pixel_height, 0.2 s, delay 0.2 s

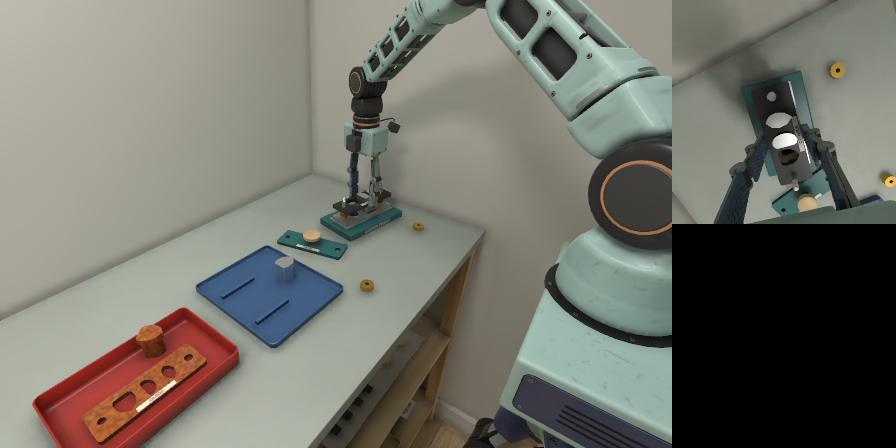R 77 432 869, 1 100 -1, 67 -1 -75, 57. Base. Camera 514, 1 52 86, 100 -1 0

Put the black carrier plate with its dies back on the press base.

R362194080500500500491 B500500500
